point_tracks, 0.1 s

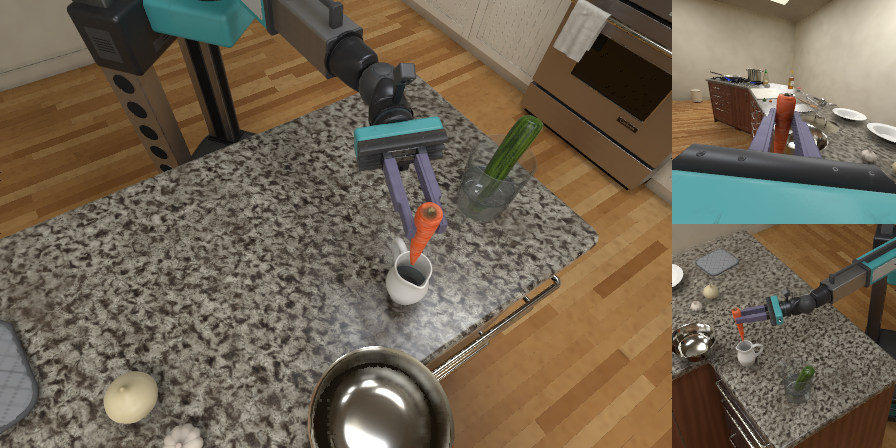R 117 0 521, 16 85 -50, -99 16 -5, 29. Camera 683, 2 -54 -84
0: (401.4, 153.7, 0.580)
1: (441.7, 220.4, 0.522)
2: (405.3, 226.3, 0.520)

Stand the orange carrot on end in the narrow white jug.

0: (403.7, 154.3, 0.583)
1: (442.0, 220.8, 0.524)
2: (411.3, 225.9, 0.522)
